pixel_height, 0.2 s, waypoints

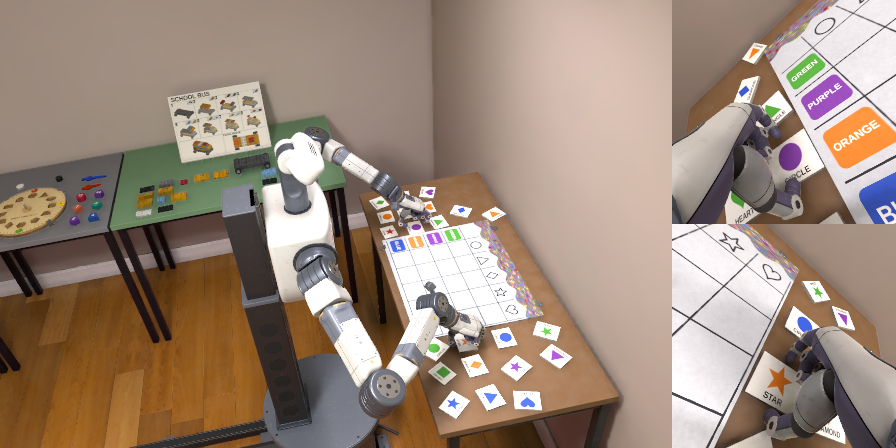R 227 1463 1205, -1 100 0, 99 1 13, 42, tips 13 7 121, 15 86 120, 6 43 74, -10 40 66, -21 39 60. L 130 1457 1762, -1 100 0, -99 -1 -14, 36, tips 15 -13 112, 15 -83 115, 6 -43 74, -10 -40 66, -21 -39 59. Base. Camera 1474, -7 63 78, 99 11 0

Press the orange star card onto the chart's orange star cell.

R465342002500501500495t501504492i500496492m500500500r500500500l500500500 L414223021500500499507t500506509i500496507m500500500r500500500l500500500 B500500500
